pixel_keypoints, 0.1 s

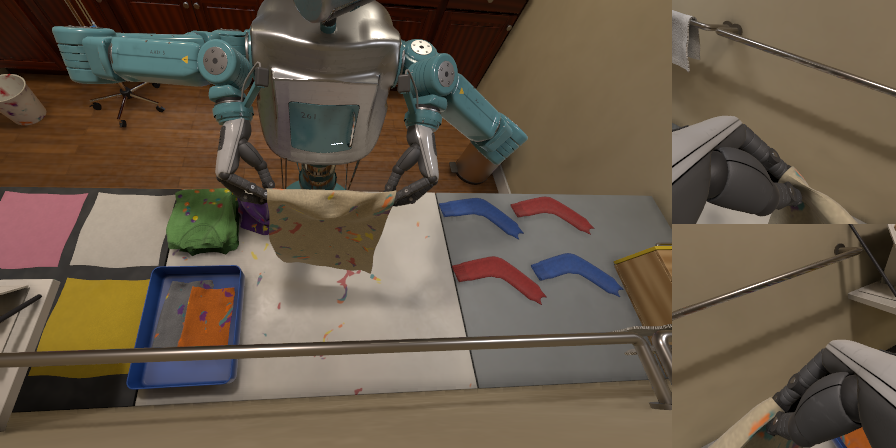R -119 -50 534, 62 67 41, -62 73 -28, 0, tips 12 40 124, 22 47 125, 5 47 125. L 96 -49 553, -69 67 28, -65 -74 16, 0, tips 15 -44 124, 22 -52 126, 6 -49 126. Base. Camera 905, 9 -45 -89

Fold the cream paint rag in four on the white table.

R381379500t507535482i496478488m501489493 Lt505465481i497526487m499513492 B500500500
